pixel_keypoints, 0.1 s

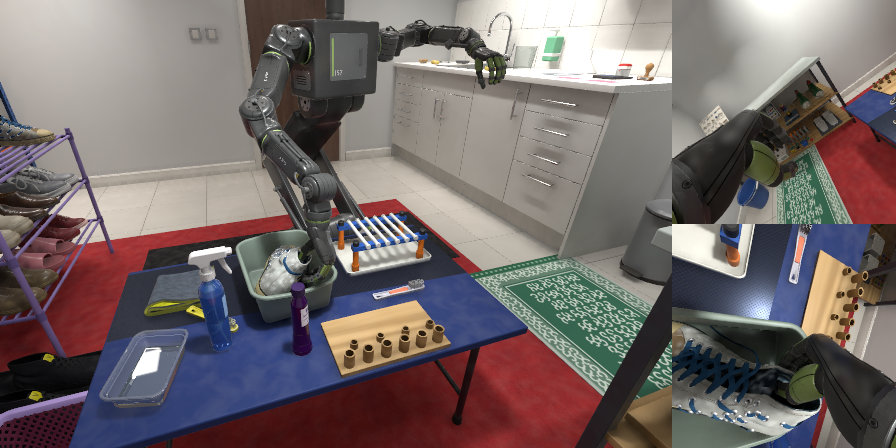R -82 119 869, -64 71 31, 76 64 11, 13, tips 15 33 125, 21 62 125, 4 61 125, -12 60 122, -28 64 109. L 545 -508 1232, 12 99 10, -24 -7 97, 30, tips 15 -24 124, 21 -69 126, 4 -70 125, -13 -71 121, -27 -72 110. Base. Camera 631, 0 -88 -47

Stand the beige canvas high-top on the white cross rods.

R497519500463563501471572499t500505500i500496500m500495500r500494500l500494500 L647237500644293504655284496t500500500i500500500m500500500l500500500 B500500500
